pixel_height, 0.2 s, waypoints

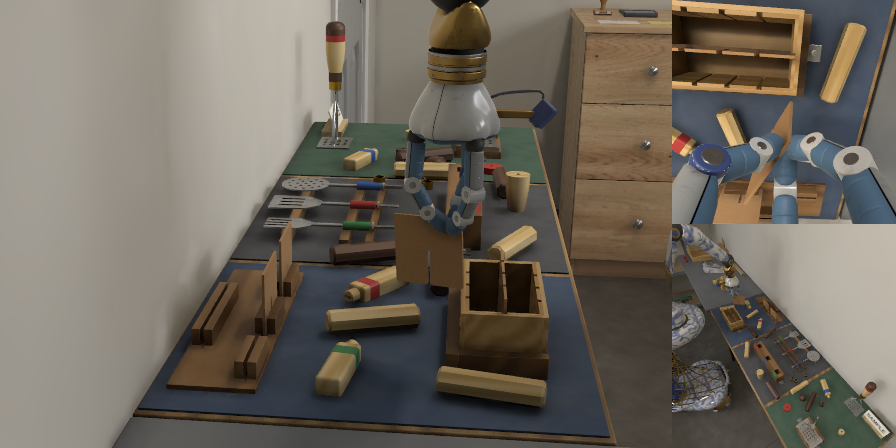R 122 346 1056, 0 100 0, -55 0 -84, 0, tips 0 -9 146, 6 4 146, -6 4 145. Base. Camera 512, 0 32 95, 100 0 0

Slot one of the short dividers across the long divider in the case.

R480212172500481499508t500518490i484486487m516486487 B500500500
